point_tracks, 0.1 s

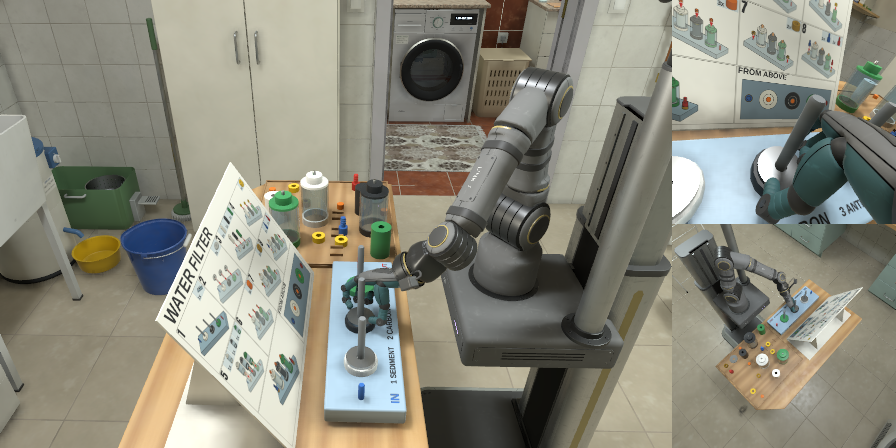R 42 166 906, -31 92 25, -72 -39 57, 26, tips 14 13 91, 13 66 92, 5 38 53. Base. Camera 684, 0 -84 -55
0: (380.6, 255.3, 0.876)
1: (368.3, 322.3, 0.893)
2: (349.1, 309.6, 0.919)
3: (0.014, 0.013, 0.091)
4: (0.013, 0.066, 0.092)
5: (0.005, 0.038, 0.053)
base: (0.000, 0.000, 0.000)

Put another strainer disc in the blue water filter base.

0: (381.5, 254.6, 0.876)
1: (370.0, 322.4, 0.892)
2: (348.5, 307.7, 0.922)
3: (0.013, 0.008, 0.093)
4: (0.013, 0.071, 0.093)
5: (0.005, 0.037, 0.057)
